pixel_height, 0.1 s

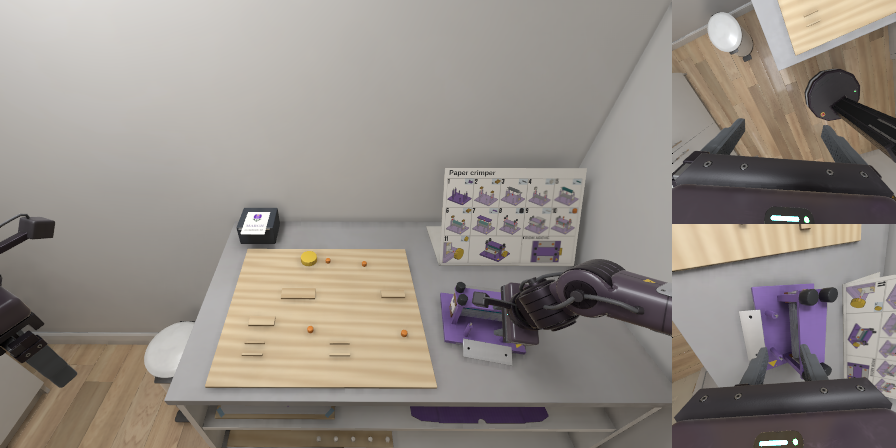R 366 615 405, 9 89 45, 15 -46 88, 45. L -385 386 204, 0 100 0, 89 0 -45, 110. Base. Camera 737, 0 64 77, 100 0 0

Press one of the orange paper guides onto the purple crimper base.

R492308155493491500497 L034353351500500500500 B500500500
